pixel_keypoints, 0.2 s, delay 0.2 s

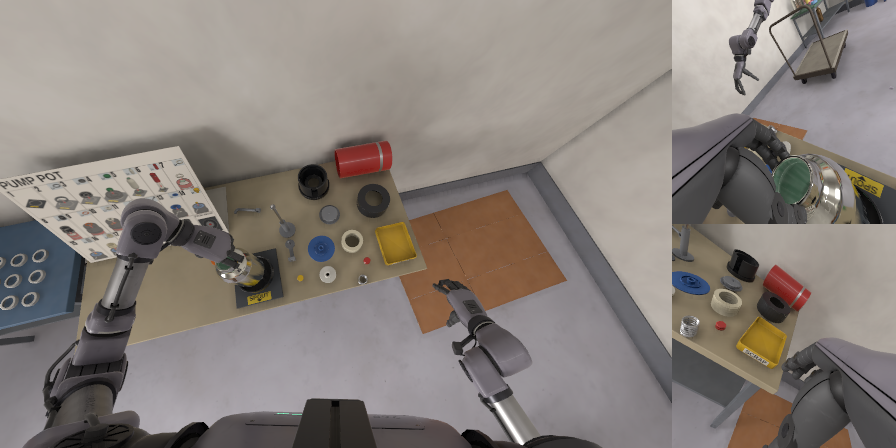R 341 253 708, 0 34 94, -13 -93 34, 96, tips 15 -12 123, 26 105 124, 5 106 125, -16 106 122, -40 102 103. L -314 101 643, -3 37 93, -96 -27 8, 46, tips 15 -15 124, 23 -78 125, 5 -74 125, -12 -43 56, -28 -40 51. Base. Camera 924, 0 -35 -94

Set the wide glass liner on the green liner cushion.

R626617500 L367534498381547498397555499t502470493i499516497m500514495r500500500l500500500 B500500500
